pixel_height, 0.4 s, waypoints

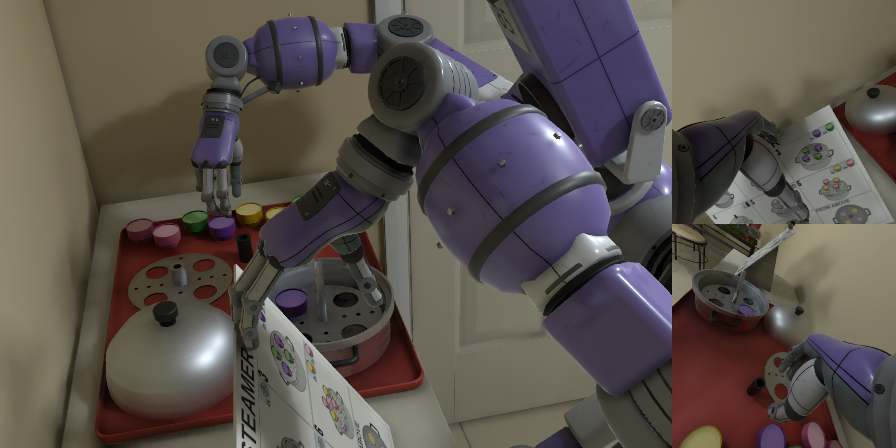R -215 587 1080, 0 100 -1, -25 -1 -97, 49, tips 15 15 125, 24 78 126, 6 79 126, -10 40 66. L -52 419 555, 0 100 0, 97 0 25, 96, tips 15 12 123, 21 -106 124, 4 -106 125, -13 -107 122. Base. Camera 693, -4 51 86, 100 7 0

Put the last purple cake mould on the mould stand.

R218200075501492500501t500500500i500499500m500499500r500500500 L311307275i500499499 B500500500
